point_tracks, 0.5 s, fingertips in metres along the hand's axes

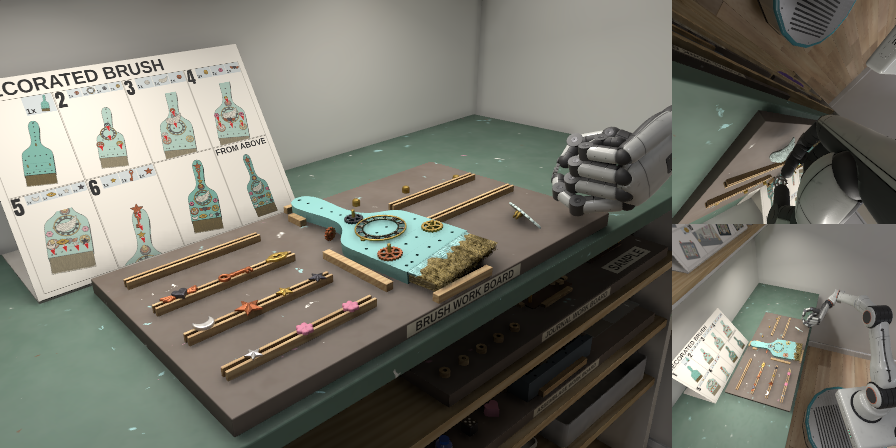R 326 -82 922, -80 -9 60, -39 83 -39, 4, tips 25 48 155, 25 83 157, 9 64 89, -14 61 80, -31 59 72. Base. Camera 1205, -4 -91 -41
0: (639.7, 171.4, 0.850)
1: (554.2, 161.9, 0.926)
2: (550.2, 174.6, 0.917)
3 thumb: (0.025, 0.048, 0.155)
4 index: (0.025, 0.083, 0.157)
5 middle: (0.009, 0.064, 0.089)
6 ring: (-0.014, 0.061, 0.080)
7 little: (-0.031, 0.059, 0.072)
base: (0.000, 0.000, 0.000)

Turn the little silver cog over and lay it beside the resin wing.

0: (635.4, 184.5, 0.847)
1: (554.1, 174.4, 0.933)
2: (548.5, 181.6, 0.922)
3 thumb: (0.026, 0.056, 0.151)
4 index: (0.026, 0.076, 0.154)
